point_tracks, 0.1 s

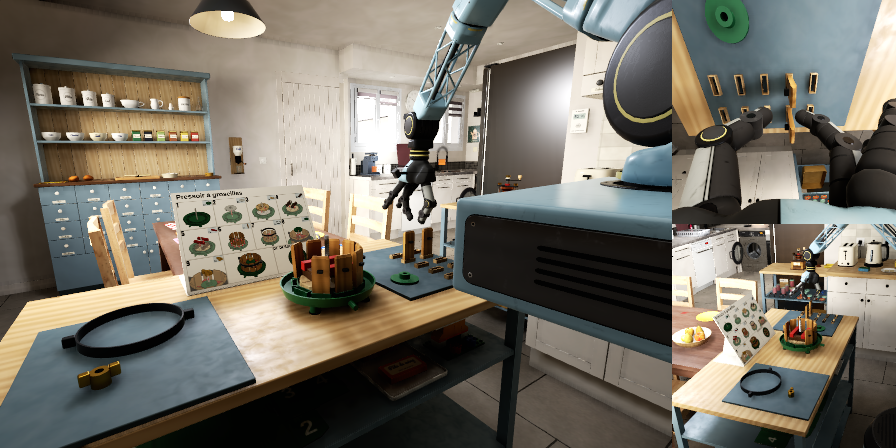R 256 -28 1093, -1 97 23, -47 -20 86, 31, tips 0 -28 175, 30 124 157, 0 26 178, -30 124 157. Camera 360, -2 -98 -19
0: (417.0, 176.8, 1.066)
1: (420.1, 215.8, 1.071)
2: (409.5, 212.9, 1.115)
3: (0.000, -0.028, 0.175)
4: (0.030, 0.124, 0.157)
5: (0.000, 0.026, 0.178)
6: (-0.030, 0.124, 0.157)

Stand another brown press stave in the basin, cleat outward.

0: (425.0, 178.5, 1.102)
1: (428.2, 216.1, 1.110)
2: (416.9, 213.3, 1.152)
4: (0.030, 0.124, 0.158)
5: (0.000, 0.027, 0.177)
